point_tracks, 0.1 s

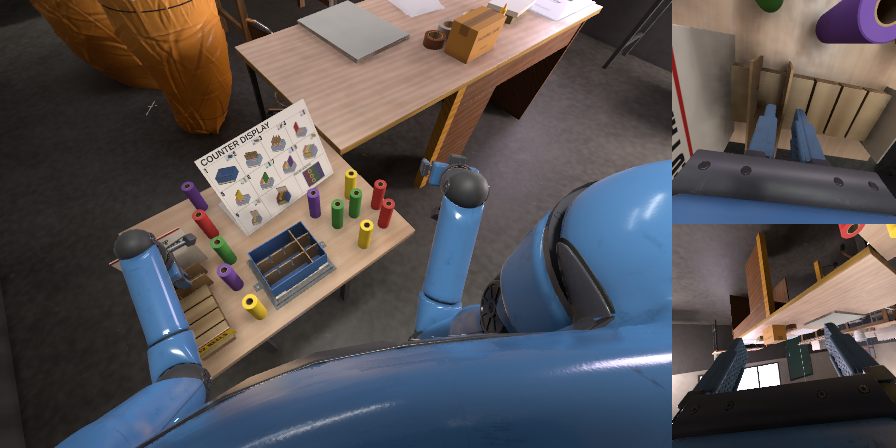R 281 -146 744, 17 -37 92, -98 -18 11, 94. L -433 161 815, 0 51 86, 60 69 -41, 22. Base. Camera 1755, 0 -51 -86
0: (453.2, 177.0, 0.634)
1: (466.1, 170.2, 0.738)
2: (421.3, 163.4, 0.750)
10: (160.1, 263.5, 0.712)
11: (185.2, 285.5, 0.807)
12: (179.6, 274.2, 0.823)
base: (0.000, 0.000, 0.000)

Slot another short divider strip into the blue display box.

0: (453.2, 177.0, 0.634)
1: (466.1, 170.2, 0.737)
2: (421.2, 163.4, 0.750)
10: (160.6, 264.3, 0.714)
11: (185.5, 286.1, 0.809)
12: (180.0, 274.8, 0.826)
